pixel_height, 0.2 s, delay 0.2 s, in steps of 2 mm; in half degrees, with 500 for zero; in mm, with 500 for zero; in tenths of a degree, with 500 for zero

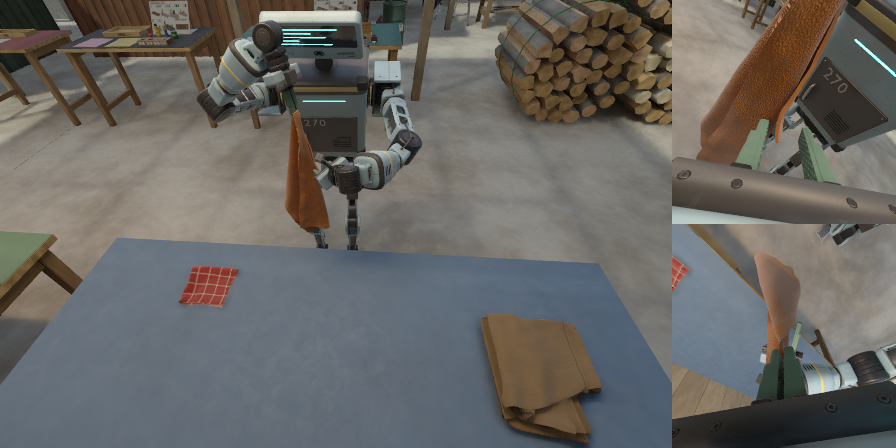R -147 439 925, 24 95 -19, 56 2 83, 3. L -73 633 884, -44 37 82, 76 -33 56, 37. Base. Camera 1736, -3 72 69, 100 4 0

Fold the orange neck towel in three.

R293109649500500500503 L320167550500500500493 B500500500
